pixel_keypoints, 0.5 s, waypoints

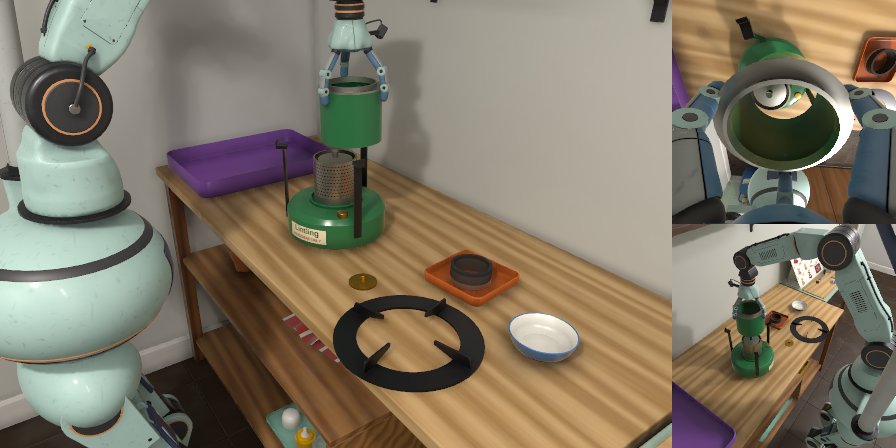R 31 -278 1163, 3 89 45, 18 43 -88, 128, tips 0 -75 148, 60 37 147, -60 37 147. Base. Camera 593, -1 -90 -44

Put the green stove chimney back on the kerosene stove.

R497258532491330523505355538t500530504i453472496m547473496 B500500500
